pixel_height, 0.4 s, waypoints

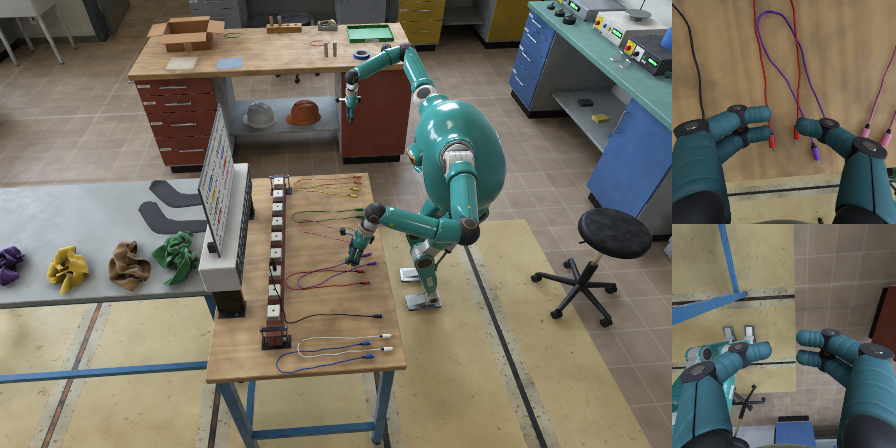R 65 1177 1959, -1 100 0, -6 0 100, 24, tips 0 -21 129, 12 20 130, -12 20 130. L 38 1179 1019, -35 94 0, 7 2 100, 24, tips 0 21 129, 12 -20 131, -12 -20 131. Base. Camera 1300, -1 70 71, 100 1 0

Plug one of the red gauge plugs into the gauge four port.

R350119122500500500499t500500500 L364261069501495459501t500501500i500499500m500500500 B500500500
